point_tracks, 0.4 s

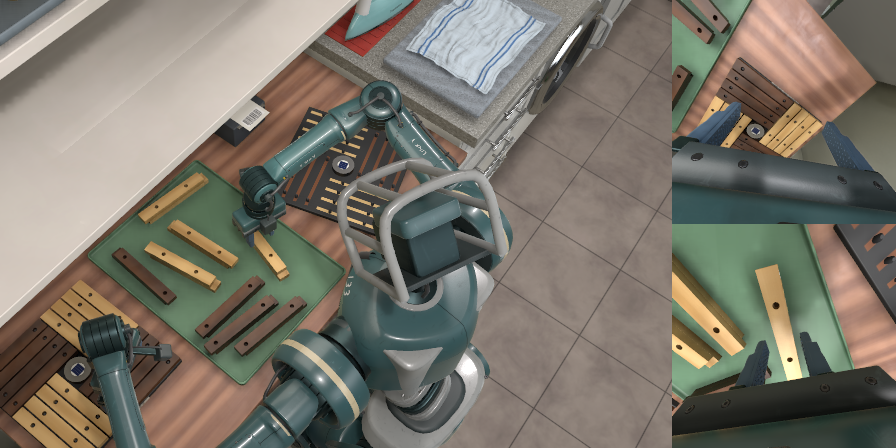R -172 26 1704, -7 51 86, 80 -49 35, 43. L -382 284 1367, -6 51 86, -18 84 -51, 110. Base. Camera 2399, 6 -51 -86
0: (258.1, 206.5, 1.601)
1: (247.6, 241.2, 1.693)
2: (270.6, 227.6, 1.715)
10: (112.8, 355.2, 1.264)
11: (113.5, 413.5, 1.333)
12: (136.7, 346.1, 1.400)
base: (0.000, 0.000, 0.000)

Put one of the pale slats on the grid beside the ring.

0: (258.0, 209.6, 1.613)
1: (247.6, 243.9, 1.705)
2: (270.5, 230.4, 1.727)
